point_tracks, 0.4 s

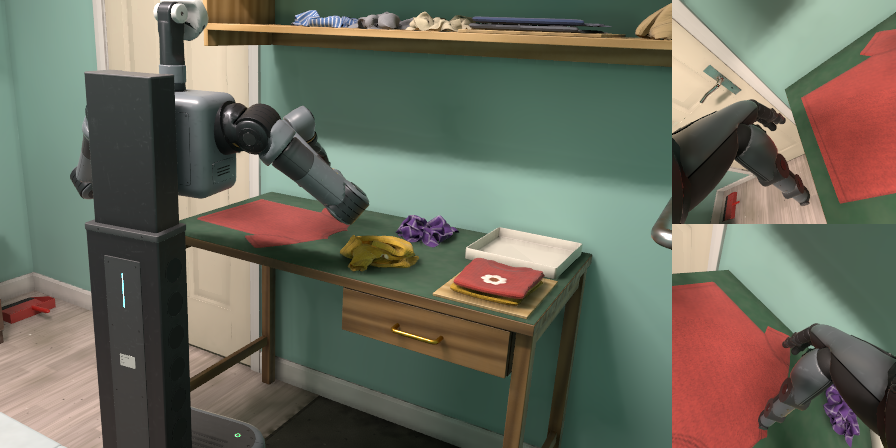R -82 -140 2070, -3 95 30, 39 -27 88, 96, tips 17 -13 122, 29 106 123, 6 107 125, -18 107 121. L -424 -191 2208, -4 96 29, -39 25 -88, 96, tips 17 13 122, 29 -106 123, 6 -107 125, -18 -107 121. Base. Camera 637, 3 -96 -29
0: (309.1, 139.4, 2.034)
1: (300.4, 181.7, 2.019)
2: (316.3, 174.0, 2.121)
3: (0.017, -0.013, 0.122)
4: (0.029, 0.106, 0.123)
5: (0.006, 0.107, 0.125)
6: (-0.018, 0.107, 0.121)
10: (206.3, 129.2, 2.173)
11: (196.9, 168.5, 2.157)
12: (216.6, 162.3, 2.259)
13: (0.017, 0.013, 0.122)
14: (0.029, -0.106, 0.123)
15: (0.006, -0.107, 0.125)
16: (-0.018, -0.107, 0.121)
base: (0.000, 0.000, 0.000)

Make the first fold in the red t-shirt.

0: (308.6, 139.2, 2.035)
1: (300.0, 181.5, 2.020)
2: (315.8, 173.7, 2.122)
10: (205.5, 129.1, 2.172)
11: (196.1, 168.5, 2.156)
12: (215.9, 162.2, 2.258)
base: (0.000, 0.000, -0.053)
